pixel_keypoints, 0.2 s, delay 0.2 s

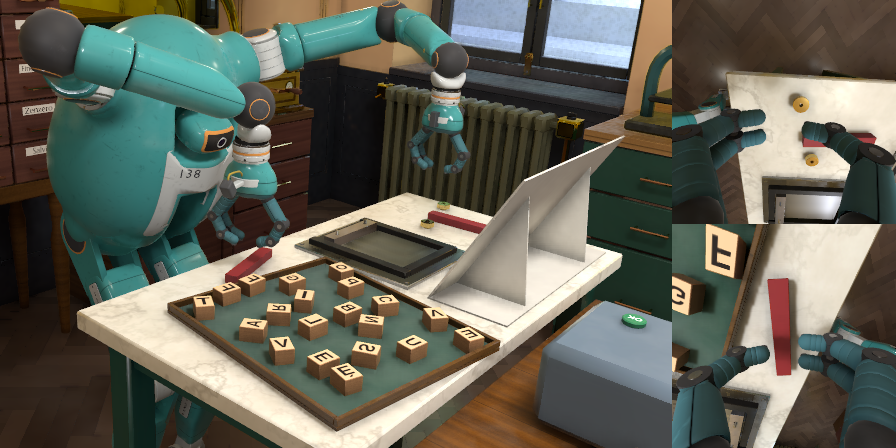R -145 34 1273, -6 94 34, -94 -17 30, 28, tips 0 -23 130, 12 22 130, -12 22 130. L 216 -114 1636, -7 93 35, 78 27 -57, 35, tips 0 26 130, 12 -26 131, -12 -26 131. Base. Camera 523, 6 -94 -34

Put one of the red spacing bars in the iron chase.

R416446504428552503400543504t500500499i500499500m500499500 L606337500611425499587415501t500501500i500500500m500500500
